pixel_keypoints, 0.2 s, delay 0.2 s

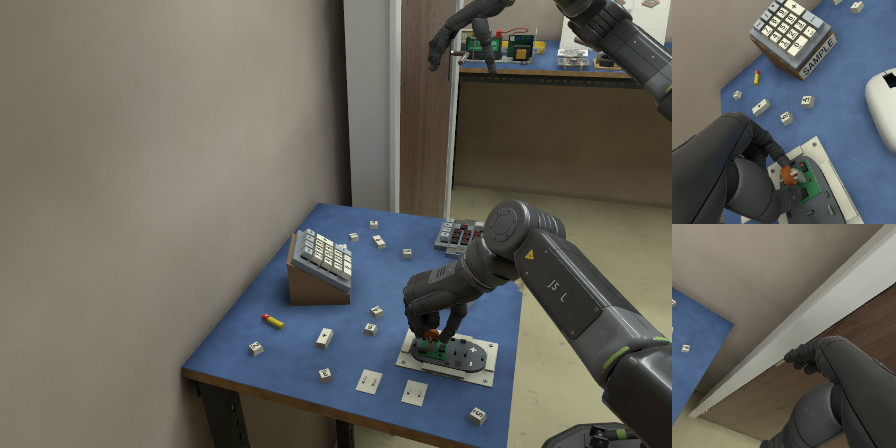R 249 -310 1014, 5 86 51, -89 -19 41, 96, tips 15 -12 123, 21 106 124, 4 106 125, -13 107 122, -28 104 102. L 140 159 752, 6 86 51, 94 12 -31, 10, tips 15 -29 124, 15 -64 125, 7 -45 63, -11 -43 56, -22 -41 51. Base. Camera 560, -5 -86 -50

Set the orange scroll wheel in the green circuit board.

R629166500654267500596262500 L569526481580627491556624488t500501500i500499500m500501504r500501502l501501502 B500500500
